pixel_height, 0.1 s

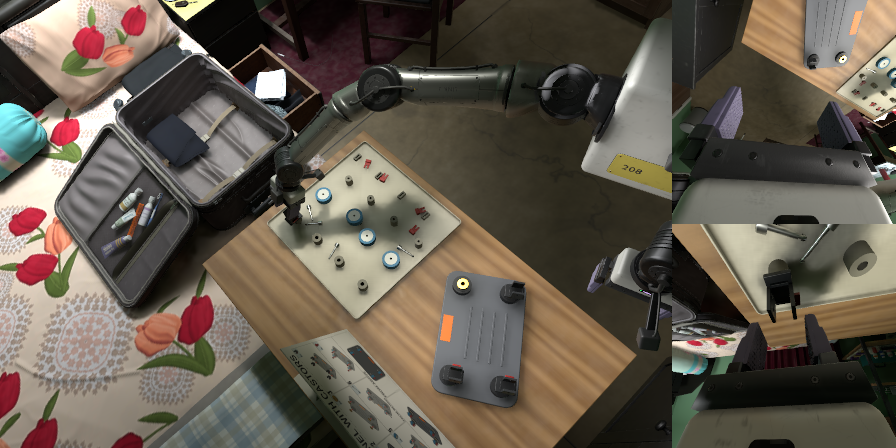R -329 1194 640, -26 94 -23, 66 0 -75, 49. L 364 833 238, 0 100 0, -88 0 48, 94. Base. Camera 1299, -14 89 43, 99 15 0

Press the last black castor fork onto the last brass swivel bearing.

R286207104 L627293465 B500500500
